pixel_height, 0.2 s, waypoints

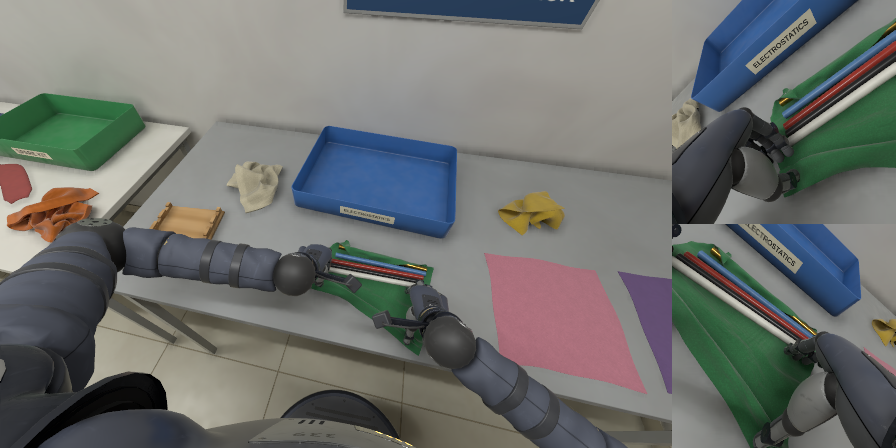R 171 626 223, -5 100 3, 22 -2 98, 96, tips 16 -12 123, 22 105 124, 4 106 125, -13 107 122, -28 104 102. L -35 620 317, 0 100 -1, -23 -1 -97, 16, tips 16 -30 124, 21 -61 125, 4 -62 125, -12 -62 122, -28 -91 109. Base. Head 10 52. Camera 640, 0 79 61, 100 0 0

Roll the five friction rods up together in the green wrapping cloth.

R408314010498500500500t500500500i500500500m500498501r500499500l500500500 L321276017500500500496t499498500i500500501m500502499r500500500l501503500 B500500500 E500500
